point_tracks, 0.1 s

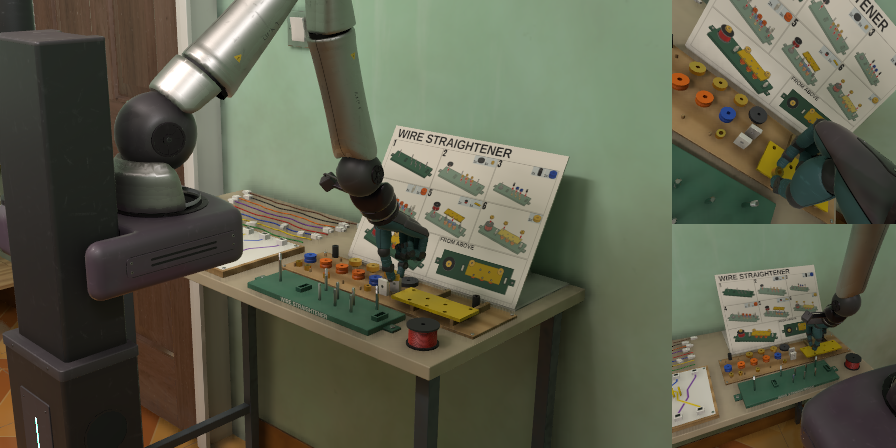R 108 87 1608, 0 95 30, 70 -21 68, 2, tips 15 35 124, 16 60 126, 6 44 68, -10 41 61, -21 40 55. Base. Camera 632, 0 -95 -30
0: (396.5, 207.3, 1.572)
1: (391.1, 272.8, 1.600)
2: (399.2, 269.7, 1.615)
3: (0.015, 0.035, 0.124)
4: (0.016, 0.060, 0.126)
5: (0.006, 0.044, 0.068)
6: (-0.010, 0.041, 0.061)
7: (-0.021, 0.040, 0.055)
base: (0.000, 0.000, 0.000)

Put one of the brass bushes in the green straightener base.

0: (361.0, 210.8, 1.546)
1: (356.2, 277.2, 1.575)
2: (364.0, 274.4, 1.589)
3: (0.016, 0.040, 0.123)
4: (0.017, 0.055, 0.124)
5: (0.006, 0.044, 0.069)
